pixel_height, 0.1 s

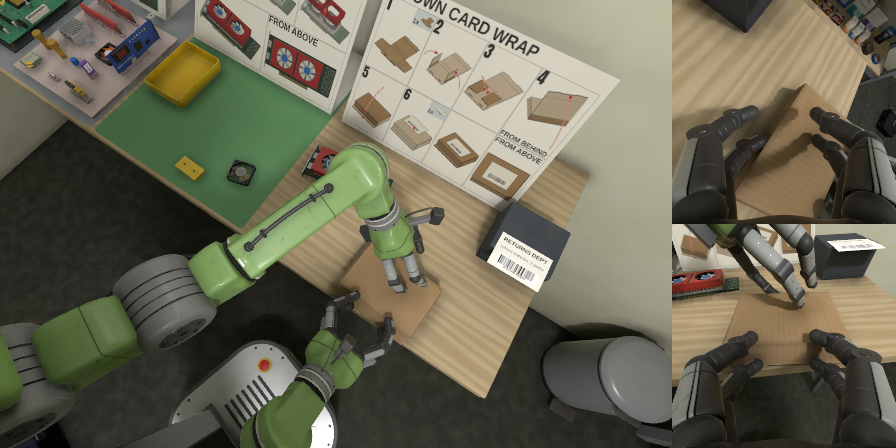R 69 681 76, 55 48 68, 78 0 -63, 56, tips 18 -36 147, 18 36 147, -18 39 147, -18 -34 146. L 154 668 166, 45 83 -32, -9 -32 -94, 56, tips 18 36 147, 18 -36 147, -18 -27 145, -18 42 148. Base. Camera 717, 2 94 35, 100 -2 0

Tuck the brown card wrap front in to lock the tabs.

R369310034500500500501i500500500m500497500r500493502 L409266048499499500501t500500500i500500500m500511497r500494499 B500500500
